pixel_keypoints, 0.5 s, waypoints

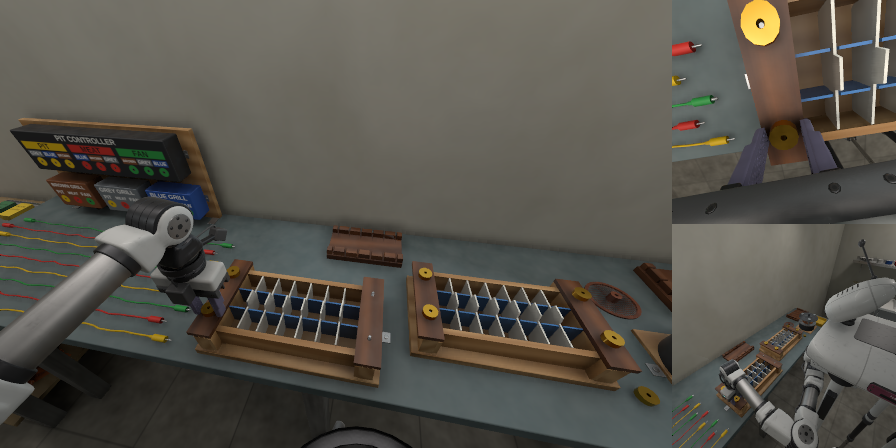R -258 171 516, 0 78 63, 99 8 -9, 37. Base. Camera 1410, 0 -78 -63

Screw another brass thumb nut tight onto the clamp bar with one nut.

R352564501359636466387612533 B500500500
